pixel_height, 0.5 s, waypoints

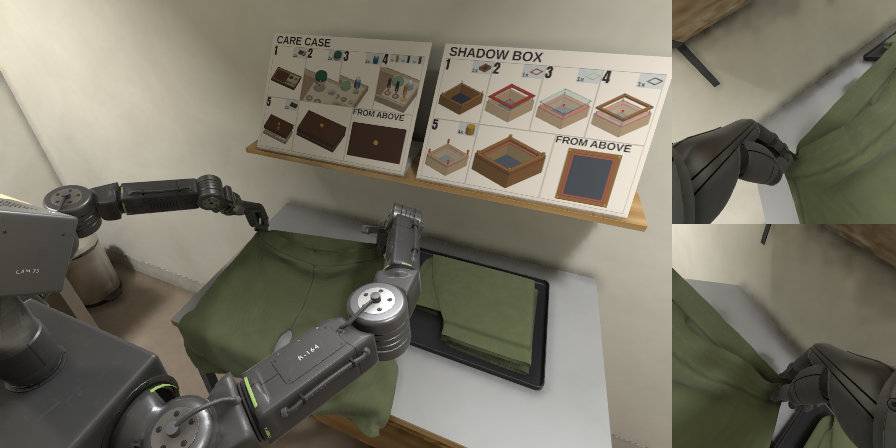R 95 671 768, -17 99 1, 6 0 100, 0, tips 14 35 105, 19 45 106, 3 40 106, -10 38 102, -24 40 92. L -242 671 868, 18 98 -11, -53 0 -85, 0, tips 18 -47 98, 18 -55 106, 4 -46 104, -11 -44 102, -23 -46 92. Base. Camera 782, -2 60 80, 100 3 0

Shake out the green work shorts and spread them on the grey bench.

R379249114500500500500t507547465i495470483m502484489r500501501l500501500 L259229113500500500500t501475480i498530486m500508496 B532503501
